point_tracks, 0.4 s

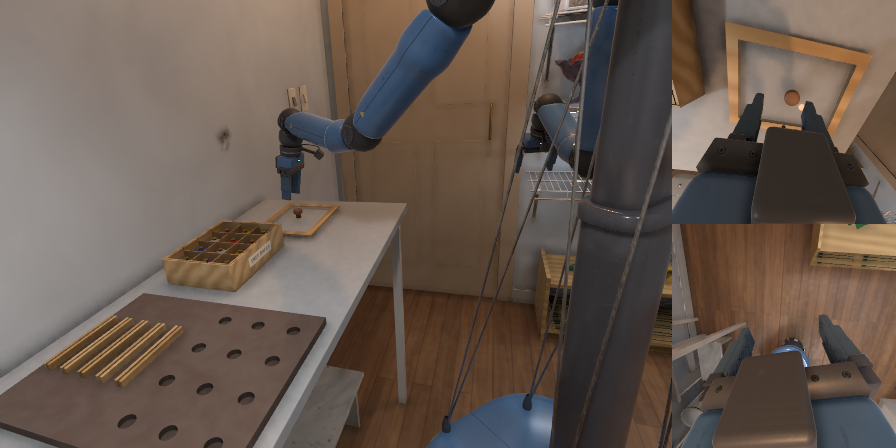R 667 -192 1373, 12 74 66, 99 -5 -12, 94. L -142 -99 1284, -5 91 41, 34 -38 86, 56. Base. Camera 477, -9 -92 -37
0: (539.9, 134.9, 1.293)
1: (514.6, 167.3, 1.380)
2: (550.0, 165.0, 1.366)
10: (290.1, 154.5, 1.234)
11: (295.1, 188.1, 1.316)
12: (284.8, 195.5, 1.251)
base: (0.000, 0.000, 0.000)

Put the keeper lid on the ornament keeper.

0: (539.8, 134.9, 1.293)
1: (514.6, 167.3, 1.380)
2: (549.9, 165.0, 1.366)
10: (295.9, 160.4, 1.259)
11: (300.9, 193.0, 1.341)
12: (291.1, 200.6, 1.276)
